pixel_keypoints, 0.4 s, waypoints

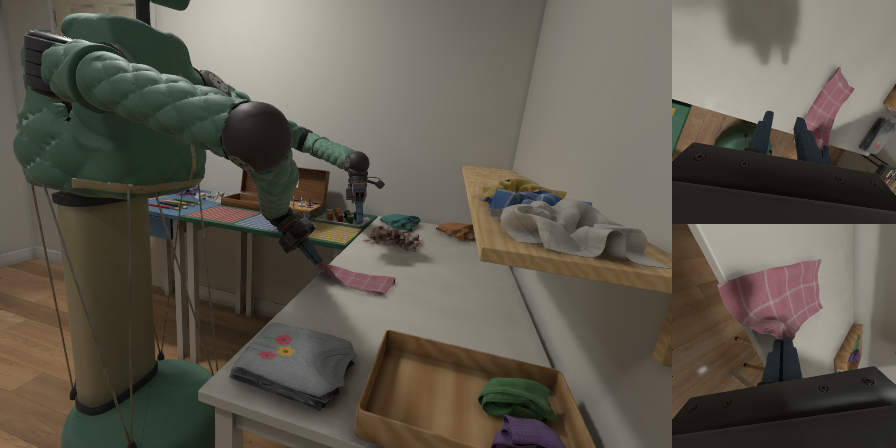R -57 108 1066, 63 76 -13, 65 -62 -44, 2. L 84 -13 1253, 3 99 -17, 1 -17 -99, 30. Base. Camera 1213, 8 -96 -25

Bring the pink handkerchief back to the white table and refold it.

R447528489471575487473572491 L521444500 B500500500
